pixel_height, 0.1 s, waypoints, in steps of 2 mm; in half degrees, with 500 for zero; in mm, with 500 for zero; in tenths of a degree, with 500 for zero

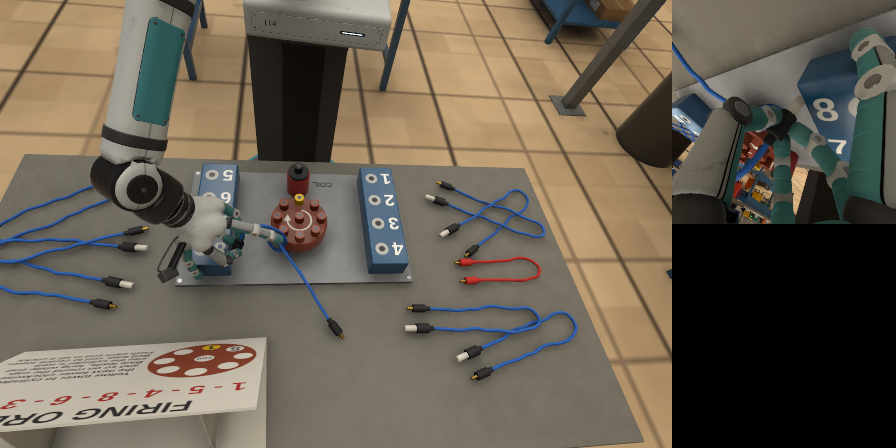R -122 644 353, 45 88 13, -27 0 96, 14, tips 0 -17 145, 89 -29 145, 8 10 145, -11 12 145, -89 -29 145. Base. Camera 1537, 10 84 54, 99 -12 0

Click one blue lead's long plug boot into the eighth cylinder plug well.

R230244447497500512486t500526481i500500500m496482488r508482488l499500500 B500500500
